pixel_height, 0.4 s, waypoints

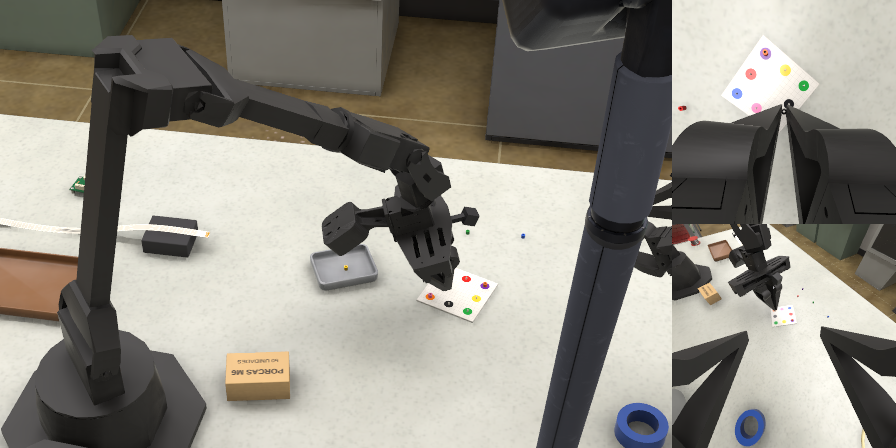R 297 772 871, -66 58 48, 59 0 81, 66. L 121 932 958, 26 97 0, 9 -2 -100, 4. Camera 967, 0 66 75, 100 1 0

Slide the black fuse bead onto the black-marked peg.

R626228195500500500500 L443287028502500497496
